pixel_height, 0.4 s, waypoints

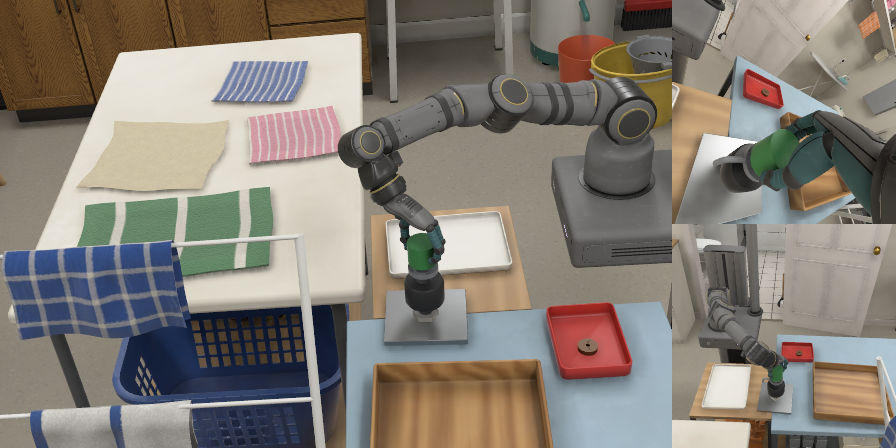R 47 1056 1336, 0 100 0, 77 0 -64, 45, tips 13 10 105, 18 68 105, 3 67 105. Base. Camera 1221, -6 59 80, 100 10 0

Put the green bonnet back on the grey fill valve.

R421251161500508500485t501520496i499486498m501493498 B500500500
